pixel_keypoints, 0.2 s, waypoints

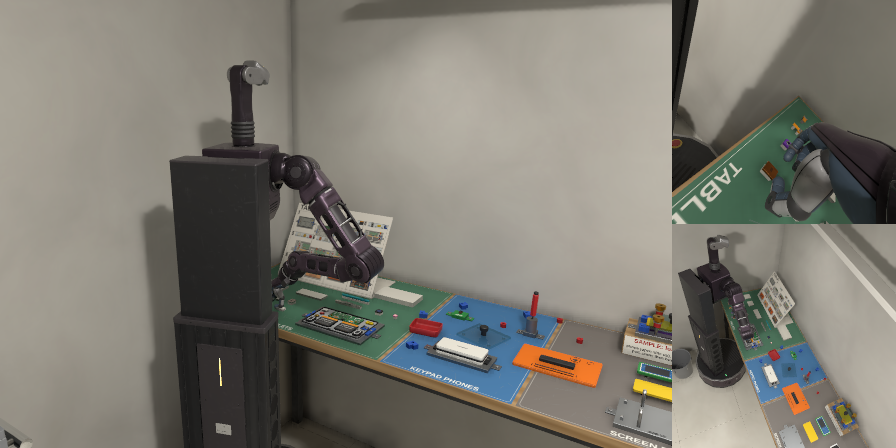R -210 273 1757, -4 96 28, -90 -15 41, 13, tips 15 22 91, 14 57 92, 5 36 62, -8 34 55, -18 32 50. Base. Camera 754, 1 -96 -27

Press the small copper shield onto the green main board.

R434576500436627501431625500t500500500m500500500r500500499l500500499 B500500500
